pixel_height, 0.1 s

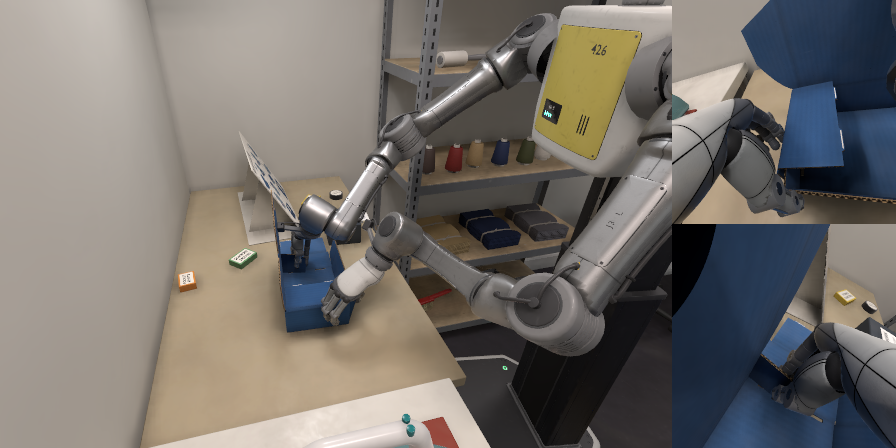R -119 661 885, -14 98 -13, -22 10 97, 0, tips 17 43 134, 23 57 136, 7 56 134, -12 52 131. L 13 629 671, -13 97 21, 79 -3 62, 67, tips 12 -8 134, 23 -92 135, 6 -90 135, -11 -91 132. Base. Camera 700, 0 51 86, 100 0 0

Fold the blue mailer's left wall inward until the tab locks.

R297264030500500499500t502522491i498484493m500498499r500498499 L341304069501500499495t500501500i501505500m500505500r500505500 B500500500
